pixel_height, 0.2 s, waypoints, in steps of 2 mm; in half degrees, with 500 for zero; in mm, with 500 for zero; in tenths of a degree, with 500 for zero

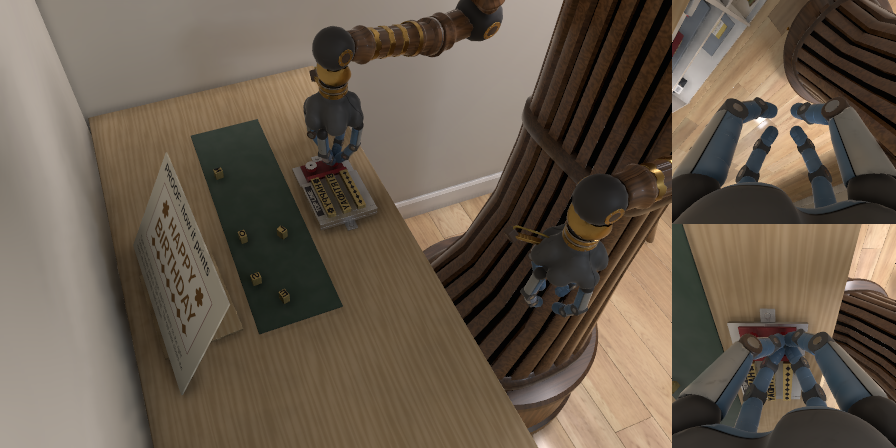R -2 980 991, 0 100 0, 92 0 -40, 4, tips 0 -11 180, 14 0 180, 2 13 180, -12 1 180. L 421 1009 636, 0 100 0, -42 0 91, 34, tips 0 27 179, 27 0 179, 0 -27 178, -27 0 179. Base. Camera 1844, 0 78 63, 100 0 0

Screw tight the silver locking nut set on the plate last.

R332155429501552499496t500531477i457500465m498457465r542499465 L549293417500500500501t500500500i500500500m500499500r500500499 B500500500
